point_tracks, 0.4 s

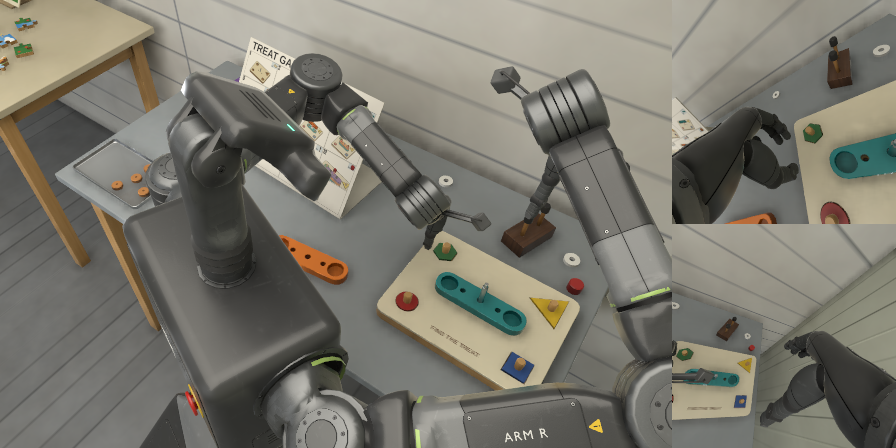R 318 -41 766, -1 65 76, 85 -39 35, 96, tips 15 -12 123, 21 106 124, 4 106 125, -13 107 122, -28 104 102. L 197 22 1121, 0 65 76, -38 70 -60, 37, tips 15 -20 124, 24 -73 125, 6 -73 125, -10 -40 66, -21 -39 59. Base. Camera 1010, 1 -65 -76
0: (594.0, 126.5, 0.674)
1: (532.1, 209.5, 0.745)
2: (590.6, 178.4, 0.786)
3: (0.015, -0.012, 0.123)
4: (0.021, 0.106, 0.124)
5: (0.004, 0.106, 0.125)
6: (-0.013, 0.107, 0.122)
7: (-0.028, 0.104, 0.102)
10: (439.9, 193.0, 1.030)
11: (427.4, 243.7, 1.103)
12: (435.0, 223.7, 1.138)
13: (0.015, -0.020, 0.124)
14: (0.024, -0.073, 0.125)
15: (0.006, -0.073, 0.125)
16: (-0.010, -0.040, 0.066)
17: (-0.021, -0.039, 0.059)
base: (0.000, 0.000, 0.000)

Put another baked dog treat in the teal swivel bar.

0: (593.4, 126.3, 0.675)
1: (531.7, 209.3, 0.746)
2: (590.3, 178.3, 0.786)
10: (394.9, 169.5, 1.084)
11: (387.7, 220.2, 1.156)
12: (391.1, 200.2, 1.194)
13: (0.015, -0.019, 0.124)
14: (0.024, -0.074, 0.125)
15: (0.006, -0.074, 0.125)
16: (-0.010, -0.040, 0.065)
